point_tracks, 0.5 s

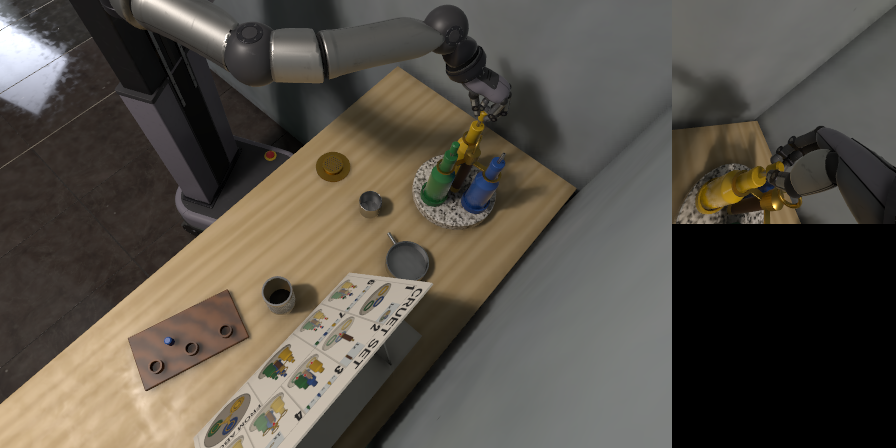R 276 -208 812, 7 43 90, 94 26 -20, 5, tips 13 30 104, 20 48 105, 5 48 105, -8 36 46. Base. Camera 873, 0 -42 -91
0: (499.8, 62.7, 0.705)
1: (475.7, 110.2, 0.815)
2: (489.3, 113.1, 0.810)
3: (0.013, 0.030, 0.104)
4: (0.020, 0.048, 0.105)
5: (0.005, 0.048, 0.105)
6: (-0.008, 0.036, 0.046)
base: (0.000, 0.000, 0.000)

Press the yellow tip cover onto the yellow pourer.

0: (498.0, 66.9, 0.712)
1: (475.7, 113.8, 0.822)
2: (486.4, 116.0, 0.818)
3: (0.014, 0.052, 0.094)
4: (0.018, 0.038, 0.101)
5: (0.005, 0.037, 0.099)
